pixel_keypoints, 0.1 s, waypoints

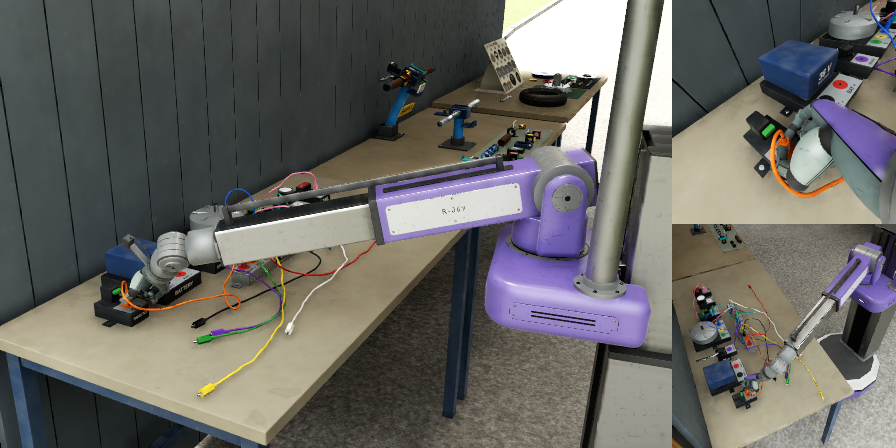R -473 175 1625, -67 73 15, 4 -16 99, 0, tips 19 36 105, 19 58 102, 7 33 70, -8 29 64, -17 31 56. Base. Camera 805, 1 -93 -37

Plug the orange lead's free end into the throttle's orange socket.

R323563502289623501292619501t503529477i505477480m500500500r500500499l501500500 B500500500
